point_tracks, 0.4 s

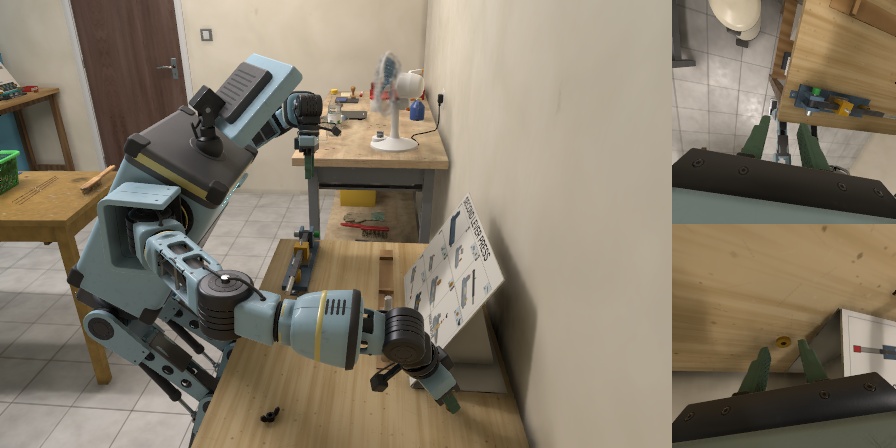R 207 328 931, 46 69 56, -42 -39 82, 39. L -83 -157 1547, -1 97 25, -9 25 -96, 39. Base. Camera 732, -1 -90 -43
0: (421.7, 362.7, 0.864)
1: (454.2, 407.4, 0.907)
2: (435.5, 386.3, 0.955)
10: (308.2, 134.4, 1.517)
11: (307.2, 174.6, 1.519)
12: (309.9, 171.7, 1.575)
base: (0.000, 0.000, 0.000)

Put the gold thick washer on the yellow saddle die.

0: (426.9, 367.4, 0.877)
1: (458.8, 411.7, 0.919)
2: (440.2, 390.8, 0.968)
10: (308.4, 134.5, 1.517)
11: (307.3, 174.6, 1.519)
12: (310.0, 171.8, 1.575)
